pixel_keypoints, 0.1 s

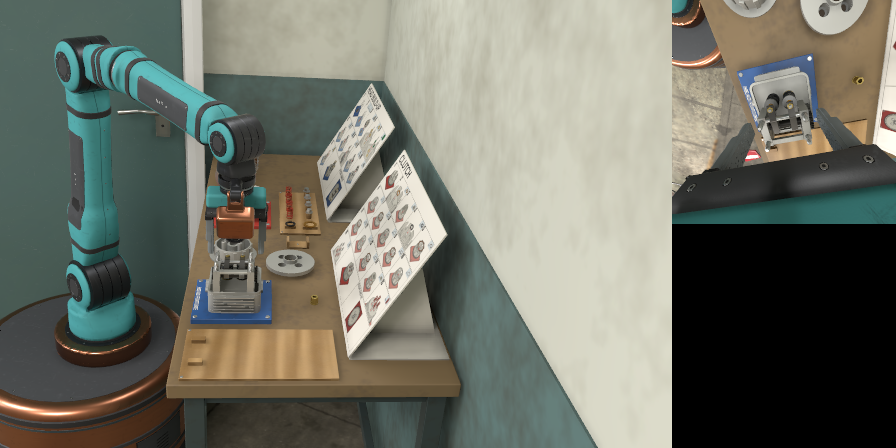R -198 44 1367, -7 90 44, 99 2 12, 87. Camera 776, 7 -90 -44

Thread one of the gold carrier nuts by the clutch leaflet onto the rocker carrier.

R408431493381520484434511503
